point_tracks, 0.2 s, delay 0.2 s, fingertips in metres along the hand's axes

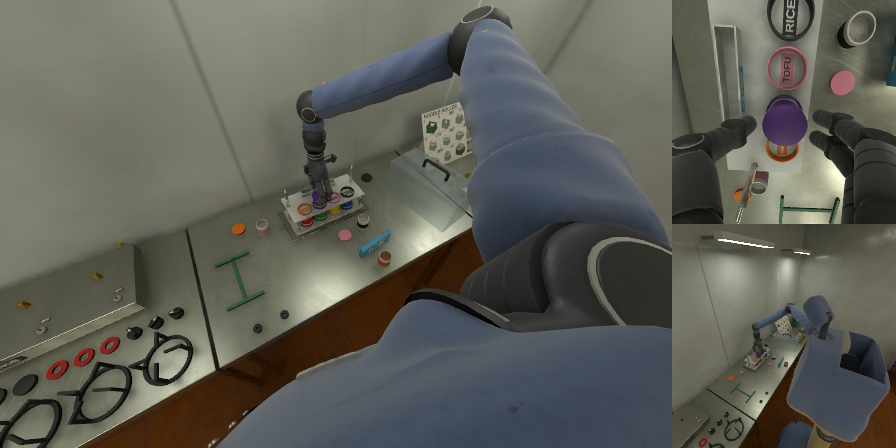R -71 -130 998, 0 61 79, 49 69 -54, 69, tips 0 -47 176, 15 45 178, -15 45 178. Base. Head -30 52. Camera 886, 0 -61 -79
0: (315.9, 168.8, 0.903)
1: (313.1, 185.1, 1.022)
2: (322.7, 198.4, 0.974)
3 thumb: (0.000, -0.047, 0.176)
4 index: (0.015, 0.045, 0.178)
5 middle: (-0.015, 0.045, 0.178)
base: (0.000, 0.000, 0.000)
head: (-0.529, 0.908)

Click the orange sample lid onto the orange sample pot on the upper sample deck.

0: (314.9, 164.0, 0.885)
1: (312.1, 181.1, 1.004)
2: (321.9, 194.6, 0.956)
4 index: (0.015, 0.046, 0.178)
head: (-0.527, 0.907)
